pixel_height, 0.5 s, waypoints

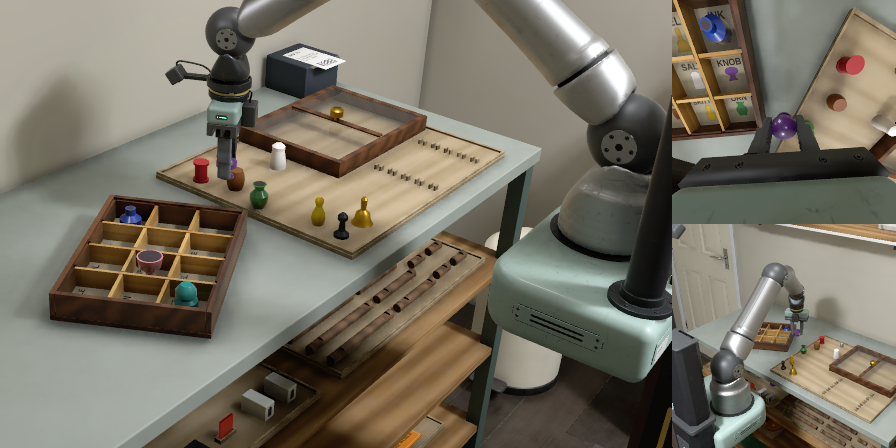R -116 735 1541, 1 100 0, 10 0 99, 32. Camera 834, 4 47 88, 100 -8 0

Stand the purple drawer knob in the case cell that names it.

R172193082500497501490
